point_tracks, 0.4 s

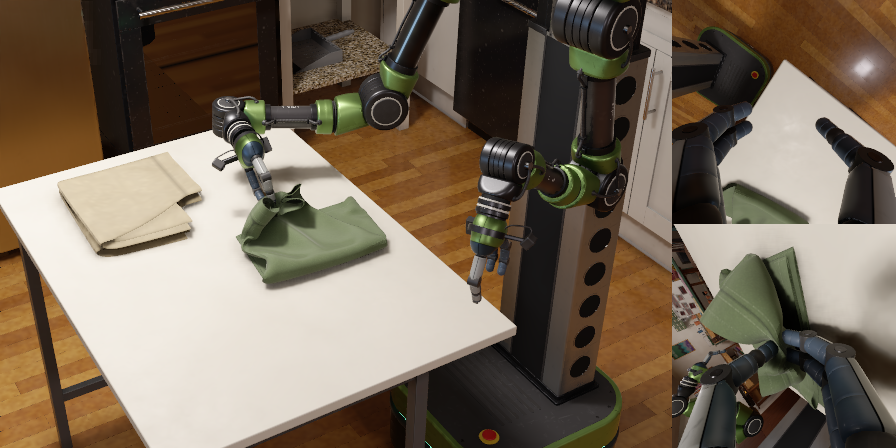R -138 -50 2274, 39 90 -17, -16 25 96, 3, tips 0 -14 143, 12 6 145, -12 5 145. L 276 103 1982, 5 78 62, -49 56 -66, 70, tips 0 44 146, 12 -43 146, -12 -43 147. Base. Camera 1287, 0 -83 -56
0: (248.1, 148.5, 2.295)
1: (270.2, 198.0, 2.264)
2: (269.1, 200.8, 2.285)
3: (0.000, -0.014, 0.143)
4: (0.012, 0.006, 0.145)
5: (-0.012, 0.005, 0.145)
10: (488.1, 228.6, 1.907)
11: (475.8, 294.3, 1.952)
12: (495.3, 265.0, 2.012)
13: (0.000, 0.044, 0.146)
14: (0.012, -0.043, 0.146)
15: (-0.012, -0.043, 0.147)
base: (0.000, 0.000, 0.000)

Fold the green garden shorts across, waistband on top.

0: (246.6, 151.6, 2.307)
1: (268.4, 201.1, 2.278)
2: (267.5, 203.5, 2.297)
3: (0.000, 0.009, 0.131)
4: (0.012, -0.012, 0.136)
5: (-0.012, -0.015, 0.135)
10: (488.2, 228.7, 1.907)
11: (475.9, 294.4, 1.952)
12: (495.3, 265.1, 2.012)
13: (0.000, 0.044, 0.145)
